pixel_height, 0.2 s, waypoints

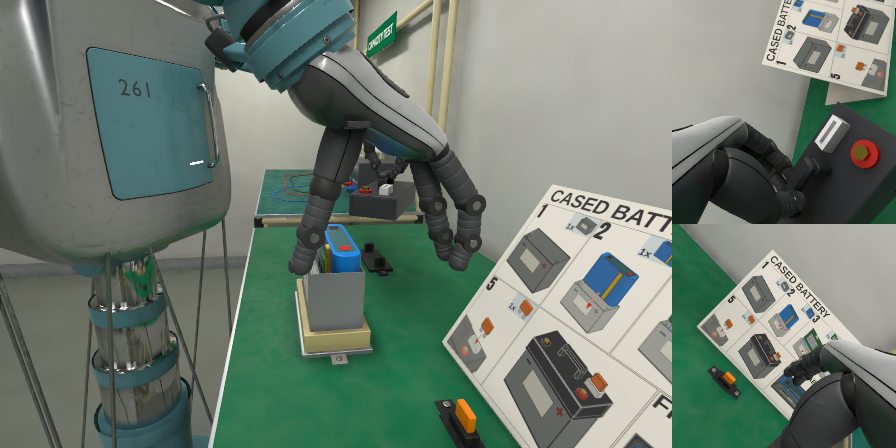R 35 92 249, 0 100 0, 97 0 24, 96, tips 15 -12 123, 21 106 124, 4 106 125. L 104 88 710, 14 95 28, -92 2 40, 10, tips 16 -34 124, 21 -59 125, 5 -59 125. Base. Camera 345, 1 27 96, 100 -2 0

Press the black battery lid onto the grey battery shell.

R379252254500501500500 L362173259500465501490t503472487i499518493m500511495 B500500500
